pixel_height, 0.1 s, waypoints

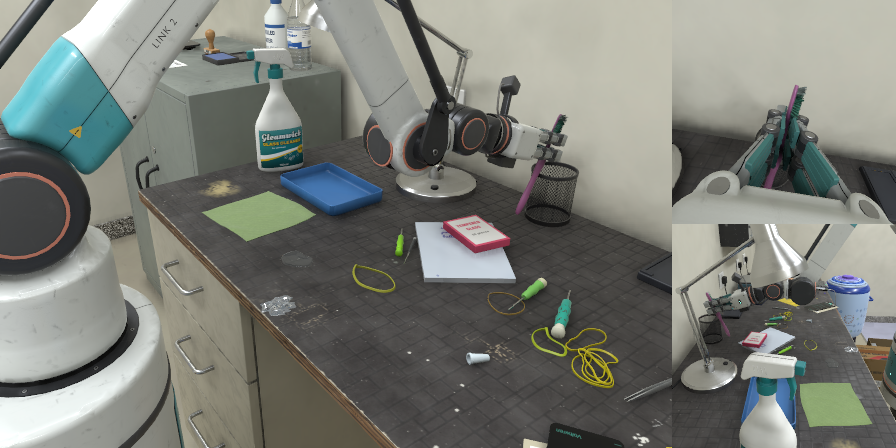R 378 350 980, 79 31 53, 55 0 -83, 4. Camera 494, -1 45 89, 100 1 0

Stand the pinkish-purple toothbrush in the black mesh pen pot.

R550152132499500501496
